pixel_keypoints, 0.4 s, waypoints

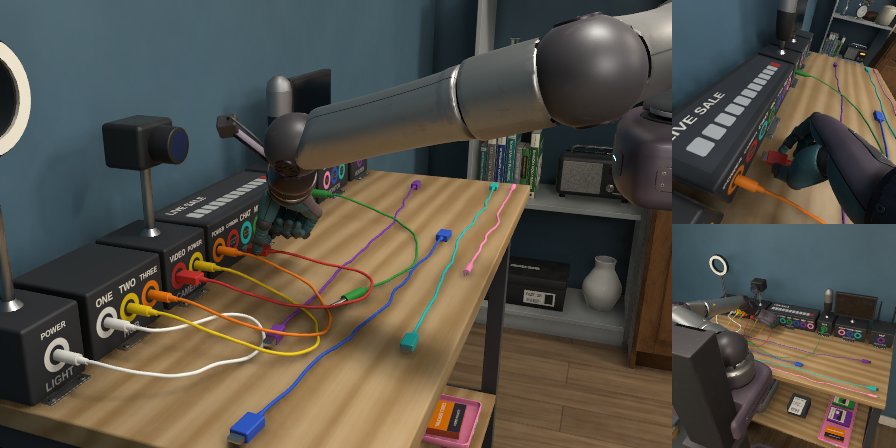R -108 28 1030, -42 80 44, 36 -30 89, 6, tips 15 32 125, 15 62 126, 6 44 73, -10 40 66, -22 39 59. Base. Camera 1196, 0 -95 -32

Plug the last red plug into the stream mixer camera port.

R456425497422528500427522494t503530487i505472487m500500495r500500495l502500496
